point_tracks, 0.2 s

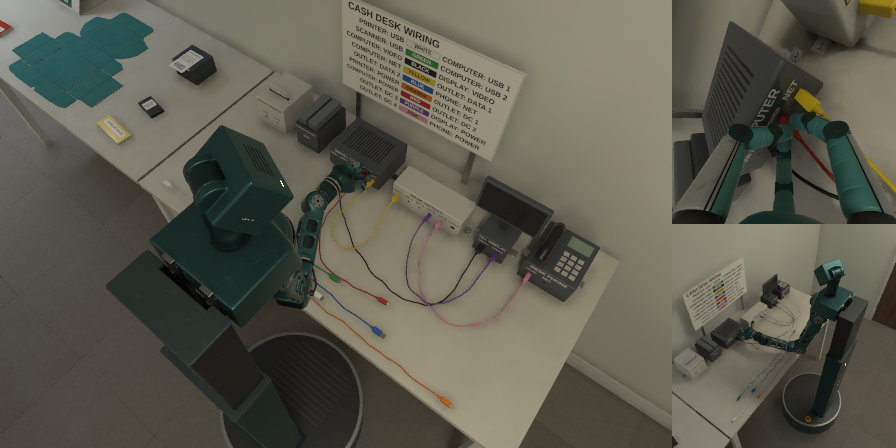R 76 -159 1557, 49 -18 85, -37 84 39, 5, tips 0 3 144, 13 8 153, -12 7 152. Base. Camera 1292, -3 -53 -85
0: (340.5, 177.9, 1.455)
1: (359.8, 170.7, 1.552)
2: (356.8, 177.6, 1.562)
3: (0.000, 0.003, 0.144)
4: (0.013, 0.008, 0.153)
5: (-0.012, 0.007, 0.152)
base: (0.000, 0.000, 0.000)

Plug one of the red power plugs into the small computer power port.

0: (340.2, 178.2, 1.456)
1: (359.5, 171.0, 1.553)
2: (356.5, 177.9, 1.563)
3: (0.000, 0.000, 0.144)
4: (0.014, 0.009, 0.152)
5: (-0.014, 0.008, 0.151)
